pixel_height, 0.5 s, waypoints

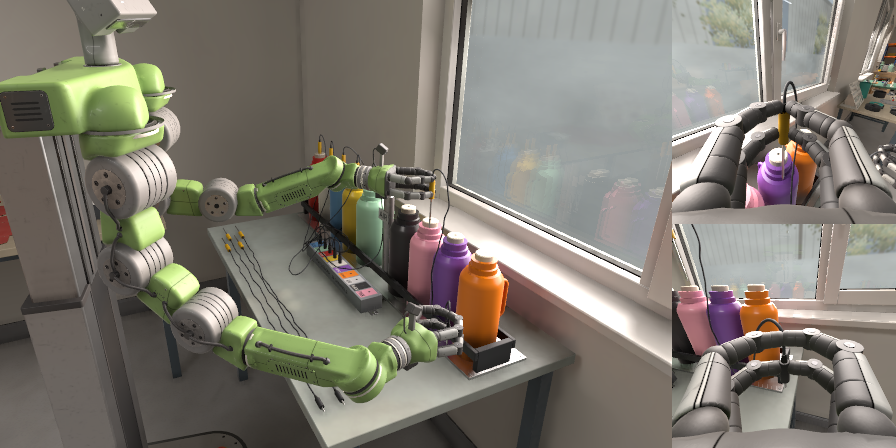R 227 573 841, 77 0 63, 63 0 -77, 0, tips 18 -5 129, 18 4 129, -18 10 129, -18 -10 129. L 220 387 1137, 92 0 -40, -40 0 -92, 2, tips 18 9 146, 18 -9 146, -18 -12 146, -18 13 147. Base. Camera 791, 0 39 92, 100 1 0

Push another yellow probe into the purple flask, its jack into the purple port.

R451319218500500500500t500519485i500471474m500470476r500529475 L456187404501494500499t500494497i500509496m500511496r500490495 B500500500
